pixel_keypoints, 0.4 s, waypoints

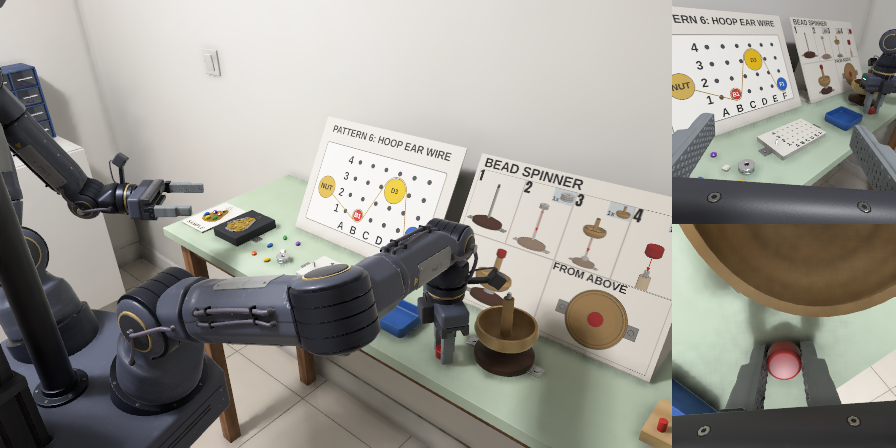R 193 227 1012, 6 89 46, 15 45 -88, 26. L -309 -54 1217, 100 0 1, 1 44 -90, 110. Camera 696, -7 -88 -46

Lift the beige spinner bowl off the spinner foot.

R608603499600669508612705490 L301461500349480500363444500
